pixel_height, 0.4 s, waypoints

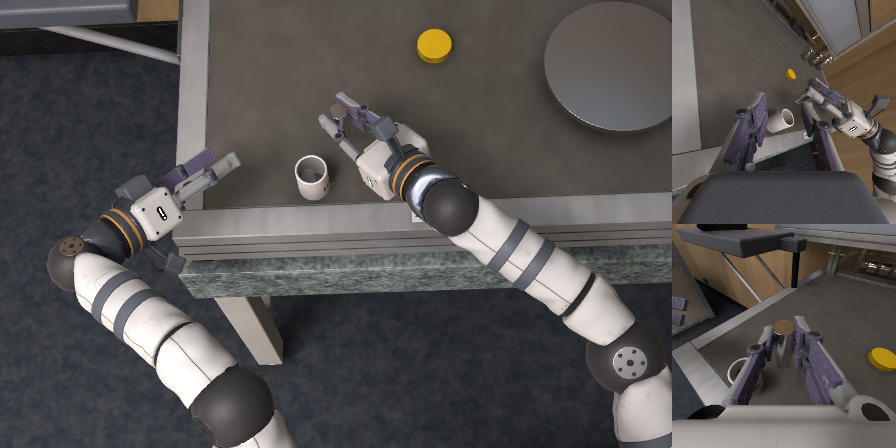R -57 1117 563, -61 34 72, 76 0 65, 22. L -221 1105 490, 65 33 69, 63 -73 -25, 44. Camera 1247, -5 94 34, 100 6 0

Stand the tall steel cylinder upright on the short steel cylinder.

R305148135500479500478 L216165142499499501500
